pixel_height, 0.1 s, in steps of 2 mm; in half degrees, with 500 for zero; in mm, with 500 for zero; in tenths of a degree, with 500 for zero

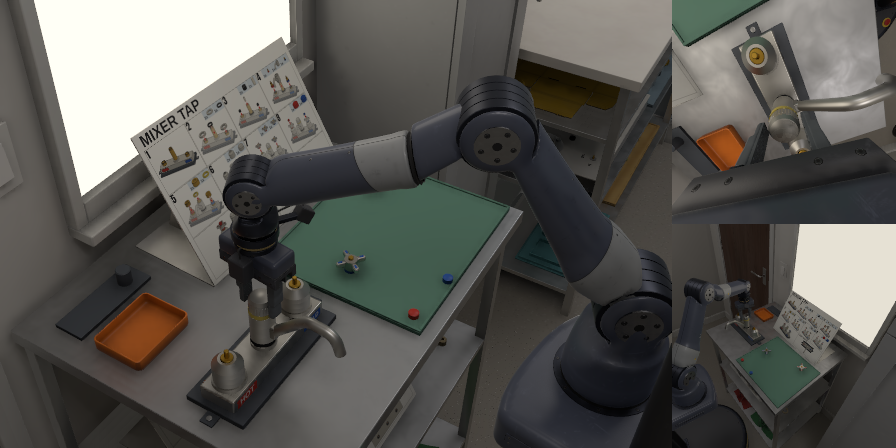R -108 933 899, 0 100 0, 79 0 -62, 48. Base. Camera 1917, 1 65 76, 100 -1 0

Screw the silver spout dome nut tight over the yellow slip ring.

R259300492500501500504 B500500500
